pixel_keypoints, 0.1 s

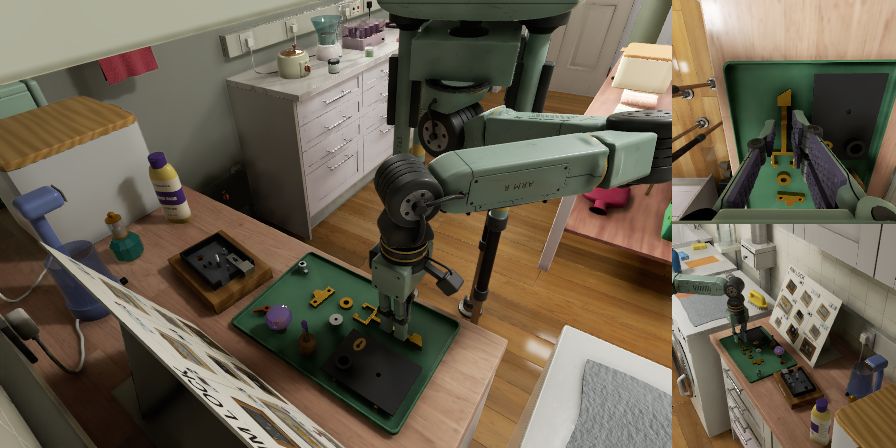R 100 153 623, 6 79 61, -61 51 -60, 20. Base. Camera 549, -6 -79 -61

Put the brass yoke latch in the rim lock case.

R565562503 B500500500
